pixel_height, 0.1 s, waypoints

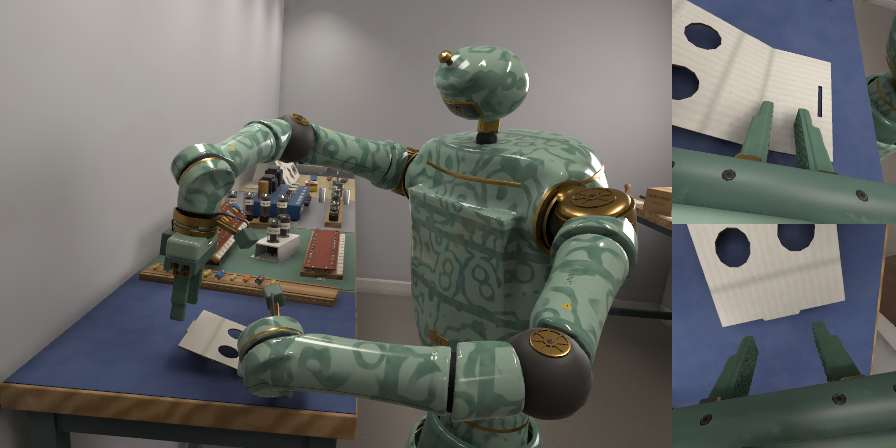R -210 337 758, -12 99 1, -4 1 -100, 54. L -40 403 710, 3 53 85, 100 0 -3, 22. Base. Camera 421, 2 24 97, 100 -8 0

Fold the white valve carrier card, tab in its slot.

R178326044499500492500 L287372006498499500500 B500501500
